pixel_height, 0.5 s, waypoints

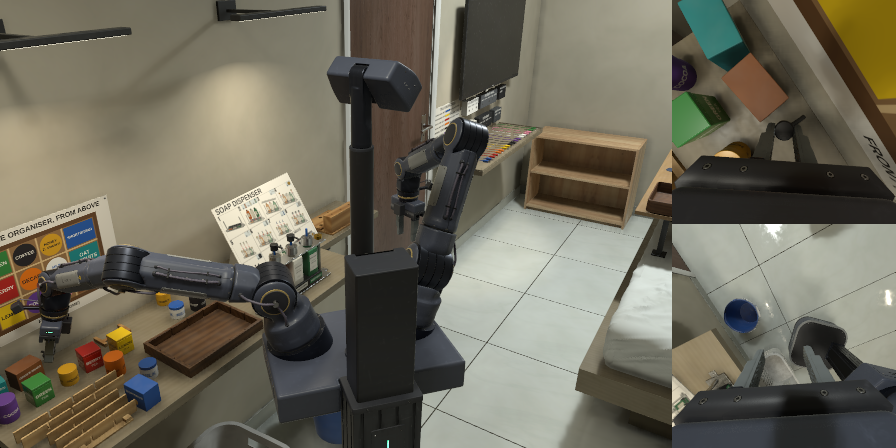R 209 784 1645, 0 100 -1, 56 -1 -83, 55. L -794 936 1256, -27 96 -8, -27 0 96, 24. Base. Camera 982, -1 41 91, 100 2 0

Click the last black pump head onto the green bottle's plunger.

R406233198500500500500 L076321115499537499476 B500500500
